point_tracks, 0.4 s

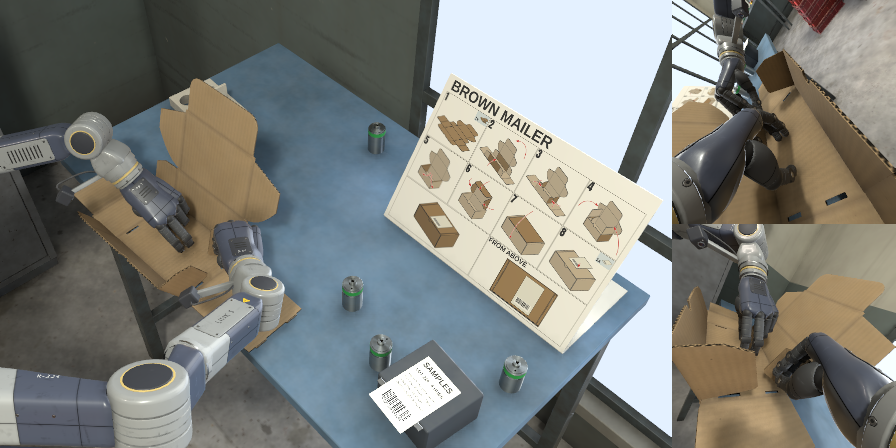R -202 48 1328, -26 18 95, -18 -97 14, 0, tips 15 41 123, 24 49 125, 6 48 124, -10 41 60, -22 41 55. L -307 21 1385, 22 52 82, -72 -48 50, 47, tips 12 -18 123, 23 -80 125, 6 -80 125, -10 -41 64, -22 -39 58. Base. Camera 1864, 0 -67 -75
0: (230.4, 239.0, 1.214)
1: (222.9, 255.5, 1.327)
2: (221.1, 244.6, 1.329)
3: (0.015, 0.041, 0.123)
4: (0.024, 0.049, 0.125)
5: (0.006, 0.048, 0.124)
6: (-0.010, 0.041, 0.060)
7: (-0.022, 0.041, 0.055)
10: (142.5, 199.1, 1.286)
11: (159.9, 225.8, 1.401)
12: (181.6, 243.2, 1.368)
13: (0.012, -0.018, 0.123)
14: (0.023, -0.080, 0.125)
15: (0.006, -0.080, 0.125)
16: (-0.010, -0.041, 0.064)
17: (-0.022, -0.039, 0.058)
base: (0.000, 0.000, 0.000)

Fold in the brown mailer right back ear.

0: (223.8, 229.6, 1.240)
1: (220.3, 245.3, 1.354)
2: (217.7, 234.8, 1.356)
3: (0.015, 0.043, 0.123)
4: (0.024, 0.048, 0.125)
6: (-0.010, 0.042, 0.060)
10: (144.8, 203.9, 1.299)
11: (160.5, 229.4, 1.416)
12: (183.3, 248.1, 1.381)
13: (0.016, -0.015, 0.124)
14: (0.024, -0.080, 0.125)
